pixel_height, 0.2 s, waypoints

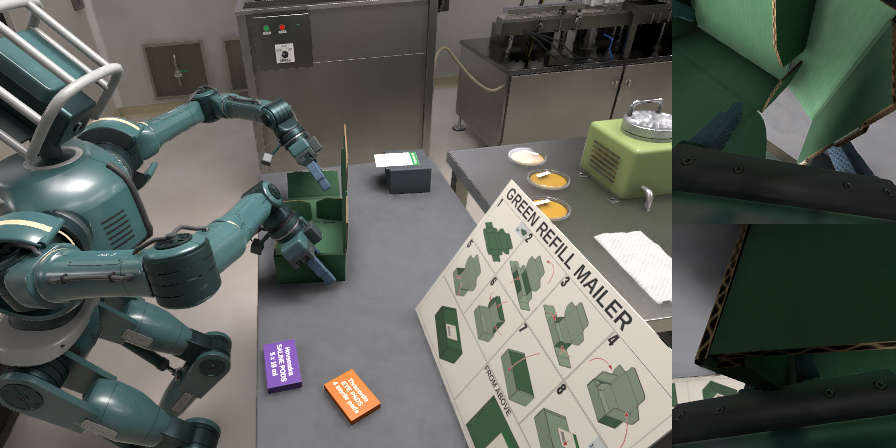R -49 626 766, 56 82 -9, -3 13 99, 22. L -54 563 1033, 54 75 -39, 0 46 89, 95. Base. Camera 648, -3 55 84, 100 5 0

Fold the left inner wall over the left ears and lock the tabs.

R329283001498500496499 L326174121499500500463 B500500500
